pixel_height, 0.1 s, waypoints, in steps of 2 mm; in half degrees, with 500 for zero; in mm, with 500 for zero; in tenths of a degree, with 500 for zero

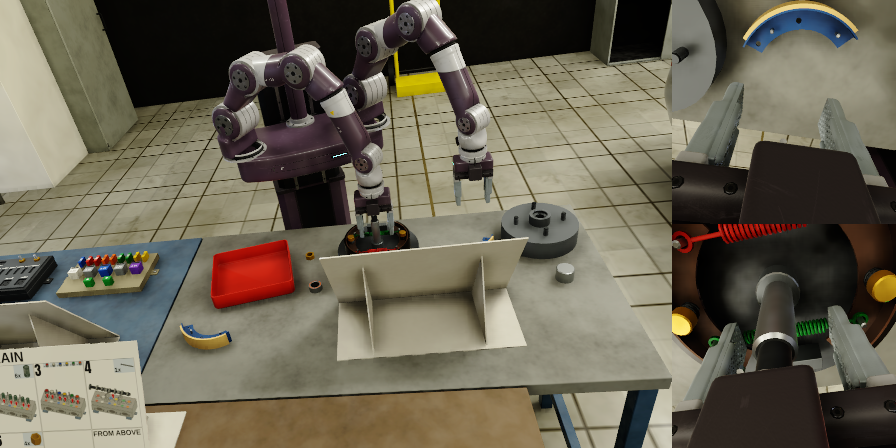R -8 828 1201, 0 100 0, -100 0 6, 71. L 255 761 1200, 0 100 0, -100 0 6, 65. Base. Camera 1773, -8 55 83, 99 15 0

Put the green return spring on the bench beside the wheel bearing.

R375227476500502500490 L472197506 B500500500
